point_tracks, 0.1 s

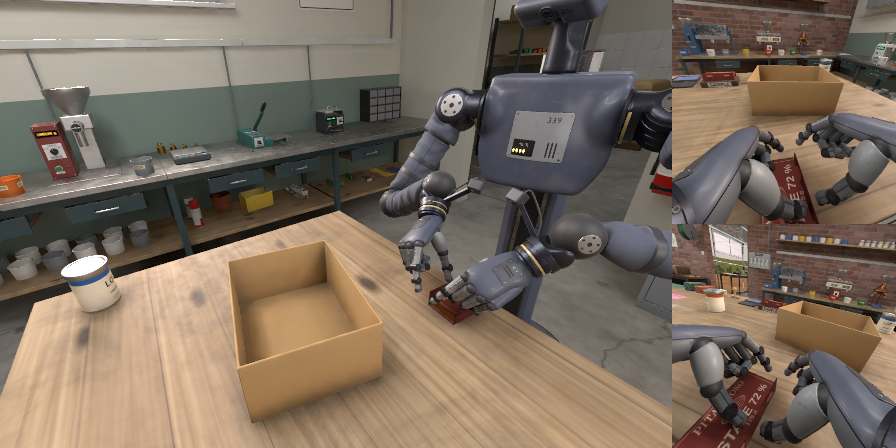R 197 114 640, 19 98 -8, -83 12 -55, 49, tips 19 4 125, 15 93 125, 6 43 74, -10 41 66, -22 39 59. L 222 129 606, -34 50 80, 83 -25 51, 52, tips 16 -1 125, 15 -92 126, 6 -44 74, -10 -41 66, -22 -39 60. Base. Camera 435, -5 -89 -45
0: (419.2, 221.5, 0.650)
1: (442.8, 275.7, 0.659)
2: (420.4, 283.1, 0.621)
3: (0.019, 0.004, 0.125)
4: (0.015, 0.093, 0.125)
5: (0.006, 0.043, 0.074)
6: (-0.010, 0.041, 0.066)
7: (-0.022, 0.039, 0.059)
10: (497.5, 266.3, 0.510)
11: (462.2, 283.9, 0.624)
12: (438.2, 297.2, 0.588)
13: (0.016, -0.001, 0.125)
14: (0.015, -0.092, 0.126)
15: (0.006, -0.044, 0.074)
16: (-0.010, -0.041, 0.066)
17: (-0.022, -0.039, 0.060)
base: (0.000, 0.000, 0.000)

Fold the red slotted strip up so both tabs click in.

0: (418.4, 221.7, 0.651)
1: (442.4, 275.6, 0.662)
2: (419.0, 283.3, 0.622)
3: (0.015, 0.001, 0.125)
4: (0.015, 0.092, 0.125)
5: (0.006, 0.044, 0.073)
6: (-0.010, 0.041, 0.065)
7: (-0.021, 0.039, 0.059)
10: (497.2, 268.5, 0.512)
11: (461.9, 286.3, 0.626)
12: (438.2, 299.4, 0.590)
13: (0.010, -0.002, 0.124)
15: (0.006, -0.043, 0.074)
17: (-0.021, -0.039, 0.060)
